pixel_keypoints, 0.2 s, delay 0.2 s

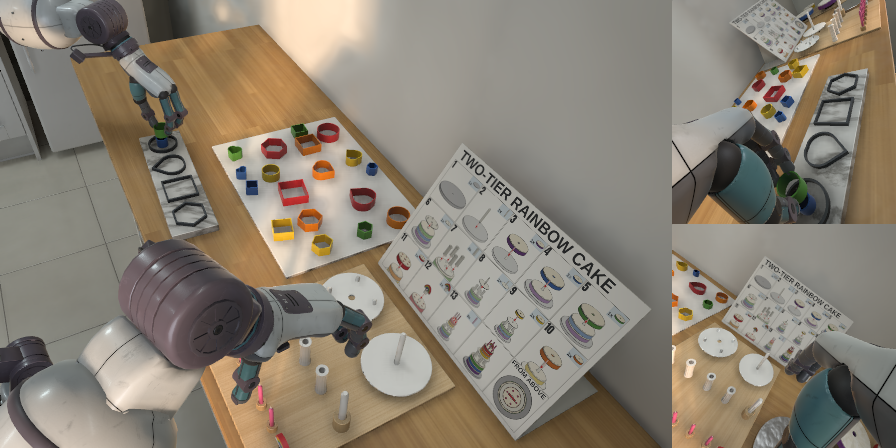R -48 167 659, -6 71 70, 84 -35 42, 119, tips 21 -14 152, 30 130 154, 6 130 155. L -417 -242 1310, -2 72 69, -93 -27 26, 25, tips 21 -34 153, 34 -83 155, 9 -77 153. Base. Camera 1711, 6 -71 -70

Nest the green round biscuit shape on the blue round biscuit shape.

R461615500t500500500i500500500 L315281503320345502330350505t503491499i499509498m500501500
